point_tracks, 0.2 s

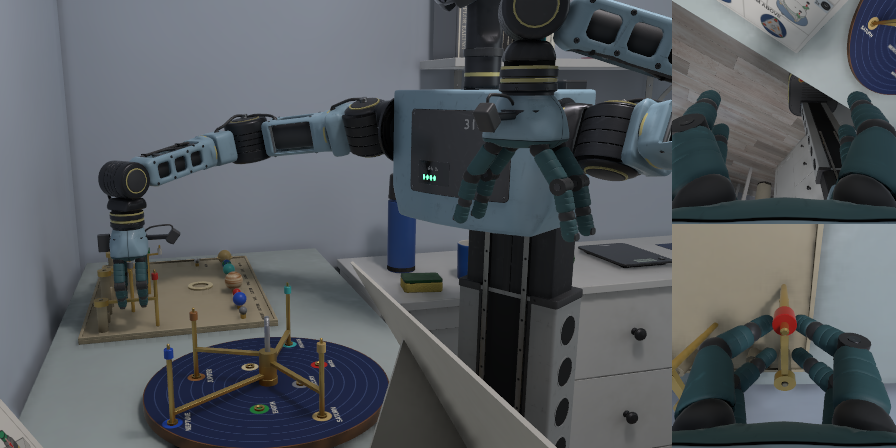R -375 136 1195, 1 98 20, 25 20 -95, 15, tips 19 -16 131, 19 15 131, -19 16 131, -19 -16 131. L 204 -7 712, 1 98 21, -70 -14 70, 112, tips 19 66 131, 19 -66 131, -19 -66 131, -19 66 131. Base. Camera 448, 0 -98 -21
0: (127.7, 233.5, 1.170)
1: (133.0, 293.8, 1.212)
2: (132.2, 299.5, 1.179)
3: (0.019, -0.016, 0.131)
4: (0.019, 0.015, 0.131)
5: (-0.019, 0.016, 0.131)
6: (-0.019, -0.016, 0.131)
10: (526.0, 106.1, 0.688)
11: (469.3, 208.8, 0.758)
12: (577.4, 225.2, 0.667)
13: (0.019, 0.066, 0.131)
14: (0.019, -0.066, 0.131)
15: (-0.019, -0.066, 0.131)
16: (-0.019, 0.066, 0.131)
base: (0.000, 0.000, 0.000)

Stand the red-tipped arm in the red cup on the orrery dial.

0: (127.7, 233.4, 1.170)
1: (132.8, 294.5, 1.207)
2: (132.2, 298.7, 1.183)
3: (0.019, -0.011, 0.131)
4: (0.019, 0.010, 0.131)
5: (-0.019, 0.011, 0.131)
6: (-0.019, -0.011, 0.131)
10: (525.9, 106.1, 0.688)
11: (469.3, 208.7, 0.758)
12: (577.3, 225.1, 0.667)
